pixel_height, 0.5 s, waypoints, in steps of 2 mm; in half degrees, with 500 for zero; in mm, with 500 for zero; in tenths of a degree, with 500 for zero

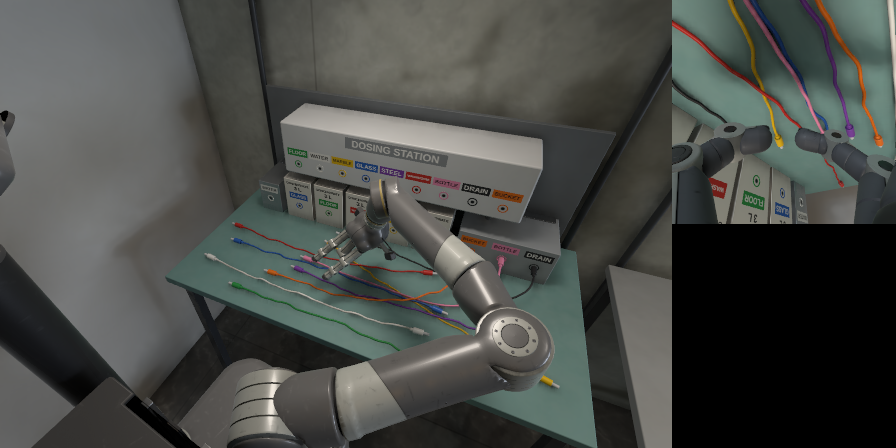R 46 726 724, -22 93 29, -85 -4 -53, 21, tips 0 -23 157, 30 125 157, 0 21 160, -30 125 157. Base. Camera 1648, -1 65 76, 100 2 0

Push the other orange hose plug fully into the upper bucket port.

R291257453500441502499t500500500i500500500m500500500r500500500 B500500500
